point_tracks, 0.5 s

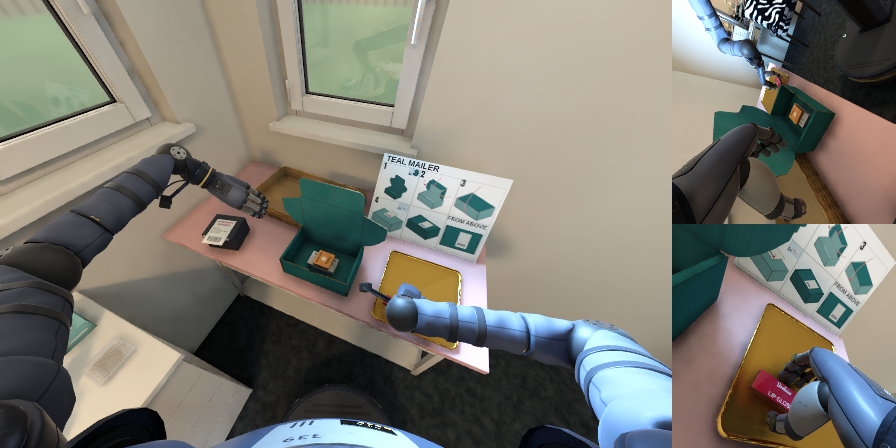R 192 252 689, 0 67 74, 58 -61 55, 48, tips 15 15 124, 21 78 126, 4 79 125, -12 79 122, -28 81 109. L -267 -49 689, 19 24 95, -85 -44 28, 76, tips 15 -2 124, 21 -92 126, 4 -92 125, -12 -93 122, -27 -94 107. Base. Head 2 48. Camera 1461, 0 -67 -74
0: (406.5, 287.3, 0.600)
1: (392.5, 314.3, 0.670)
2: (401.9, 296.3, 0.708)
3: (0.015, 0.015, 0.124)
4: (0.021, 0.078, 0.126)
5: (0.004, 0.079, 0.125)
6: (-0.012, 0.079, 0.122)
7: (-0.028, 0.081, 0.109)
10: (222.3, 192.7, 0.574)
11: (236.9, 200.6, 0.702)
12: (260.1, 213.6, 0.676)
13: (0.015, -0.002, 0.124)
14: (0.021, -0.092, 0.126)
15: (0.004, -0.092, 0.125)
16: (-0.012, -0.093, 0.122)
17: (-0.027, -0.094, 0.107)
base: (0.000, 0.000, 0.000)
head: (0.034, 0.838)

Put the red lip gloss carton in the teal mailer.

0: (406.5, 287.4, 0.601)
1: (394.0, 311.2, 0.677)
2: (400.3, 299.0, 0.703)
3: (0.015, 0.027, 0.124)
4: (0.021, 0.066, 0.126)
5: (0.004, 0.066, 0.125)
6: (-0.012, 0.066, 0.122)
7: (-0.028, 0.068, 0.109)
10: (222.2, 192.5, 0.574)
11: (236.8, 200.4, 0.702)
12: (260.2, 213.6, 0.675)
14: (0.021, -0.093, 0.125)
head: (0.036, 0.837)
